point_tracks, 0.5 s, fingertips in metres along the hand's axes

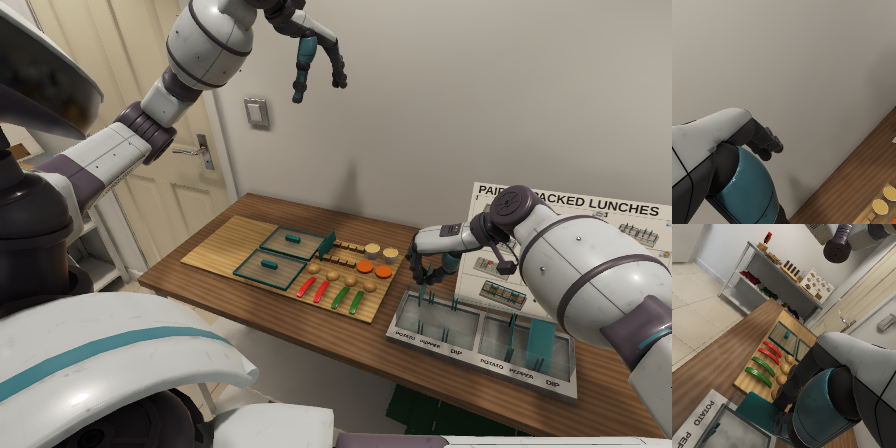R 198 116 820, -5 71 71, -91 -33 26, 0, tips 22 47 152, 30 66 154, 5 67 154. L -37 -315 862, 6 82 57, -66 46 -59, 119, tips 22 14 152, 30 -130 154, 6 -130 154. Base. Camera 716, -6 -82 -57
0: (438.5, 238.8, 0.735)
1: (429.3, 277.3, 0.817)
2: (420.5, 274.0, 0.822)
3 thumb: (0.022, 0.047, 0.152)
4 index: (0.030, 0.066, 0.154)
5 middle: (0.005, 0.067, 0.154)
10: (314.5, 28.8, 0.794)
11: (297.4, 94.4, 0.820)
12: (338.9, 79.9, 0.903)
13 thumb: (0.022, 0.014, 0.152)
14 index: (0.030, -0.130, 0.154)
15 middle: (0.006, -0.130, 0.154)
base: (0.000, 0.000, 0.000)

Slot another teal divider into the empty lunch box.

0: (441.0, 247.8, 0.738)
1: (432.2, 285.5, 0.820)
2: (423.2, 282.1, 0.825)
3 thumb: (0.023, 0.056, 0.149)
4 index: (0.030, 0.060, 0.152)
5 middle: (0.006, 0.064, 0.153)
10: (314.7, 29.4, 0.795)
11: (297.5, 94.8, 0.822)
12: (338.9, 80.4, 0.905)
